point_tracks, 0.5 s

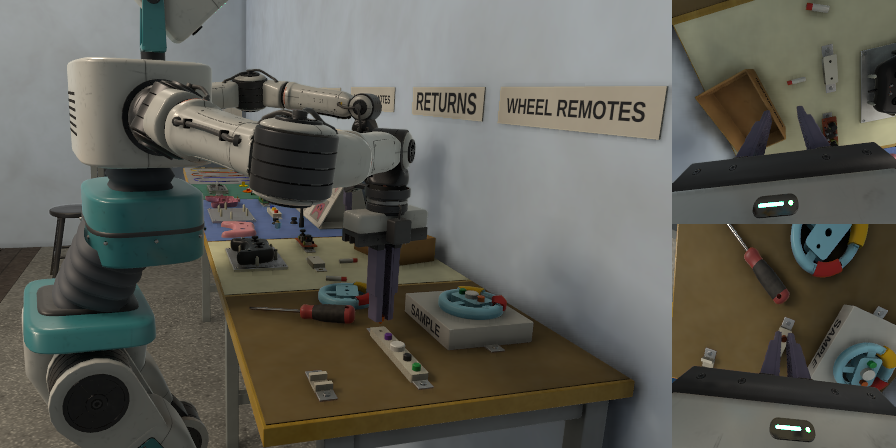R 72 140 934, -4 97 22, 86 -8 50, 10. L 57 -13 1386, -4 98 22, -98 1 -21, 48. Base. Camera 379, 4 -98 -22
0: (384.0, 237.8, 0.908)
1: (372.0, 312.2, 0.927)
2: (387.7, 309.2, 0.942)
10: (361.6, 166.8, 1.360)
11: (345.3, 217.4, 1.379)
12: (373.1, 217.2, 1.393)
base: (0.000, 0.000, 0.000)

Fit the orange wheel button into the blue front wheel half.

0: (361.9, 210.8, 0.989)
1: (353.7, 279.3, 1.010)
2: (363.5, 277.8, 1.020)
10: (361.6, 166.9, 1.360)
11: (345.2, 217.5, 1.379)
12: (373.1, 217.3, 1.393)
